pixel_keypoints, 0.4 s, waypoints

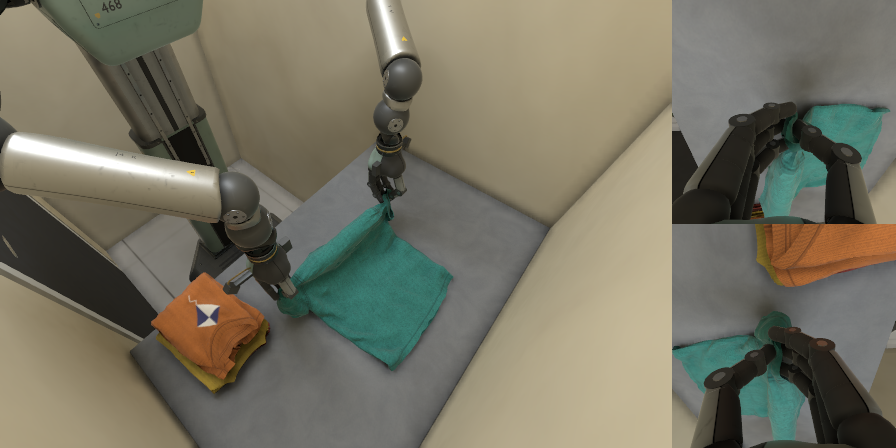R -124 141 718, 9 60 80, -73 -51 46, 0, tips 0 -18 143, 23 -7 143, 0 0 147, -23 -7 143. L 132 -83 861, 6 63 77, 73 50 -47, 1, tips 0 17 143, 23 4 144, 0 -3 148, -23 6 144. Base. Camera 785, -2 -57 -82

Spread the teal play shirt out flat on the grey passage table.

R428550512444593514440588509t500506498i500500500m500493497r500499500 L548401510547454512543451507t500491497i500501499m500510495r500501499 B500500500
